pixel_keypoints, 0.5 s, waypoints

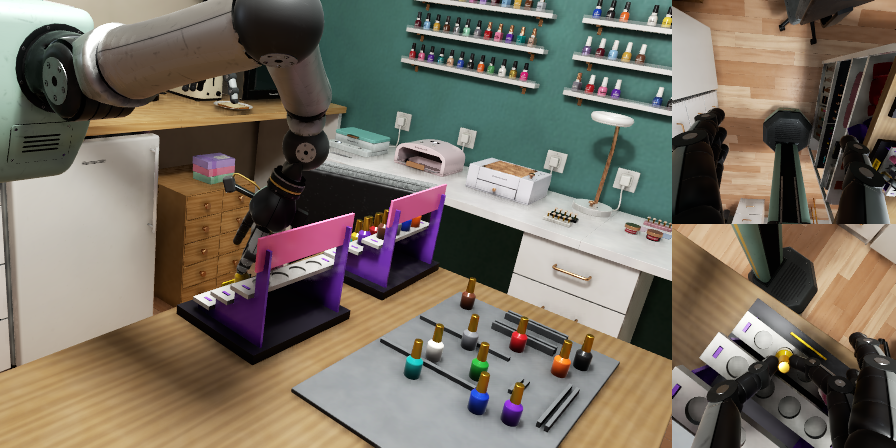R -160 66 1039, -48 82 32, -2 -37 93, 9, tips 0 -14 145, 23 79 144, 0 13 147, -23 81 144. L -300 -324 1446, -14 93 34, 78 32 -54, 126, tips 0 76 145, 23 -74 147, 0 -74 147, -23 -74 147. Base. Camera 1397, 14 -93 -34

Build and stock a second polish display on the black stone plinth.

R439470500406563494409547506t500493500i500518489m500507500r500515490 L380224500 B500500500
